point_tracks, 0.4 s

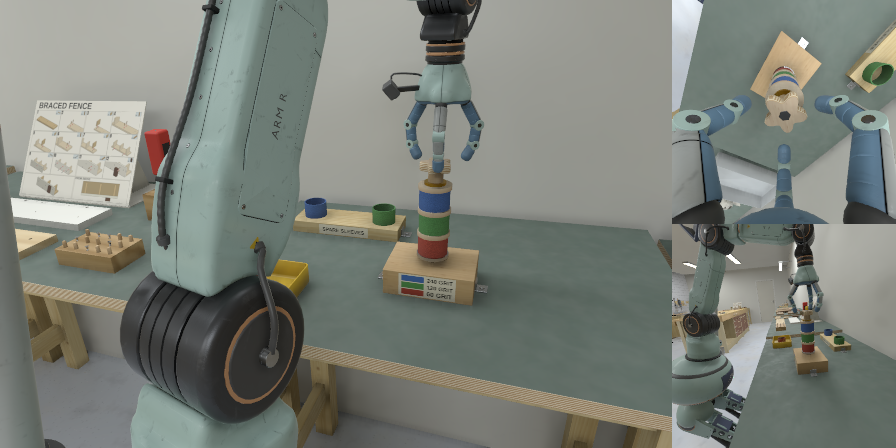R 177 -116 778, 5 91 40, 27 -40 88, 80, tips 0 -49 146, 41 23 147, -41 24 146. Base. Camera 458, -5 -92 -40
0: (442.8, 80.9, 0.730)
1: (437.2, 163.1, 0.735)
2: (441.6, 147.1, 0.822)
3: (0.000, -0.049, 0.146)
4: (0.041, 0.023, 0.147)
5: (-0.041, 0.024, 0.146)
base: (0.000, 0.000, 0.000)

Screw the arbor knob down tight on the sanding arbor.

0: (443.7, 30.2, 0.685)
1: (437.9, 117.8, 0.691)
2: (442.3, 106.4, 0.775)
3: (0.000, -0.047, 0.147)
5: (-0.040, 0.023, 0.146)
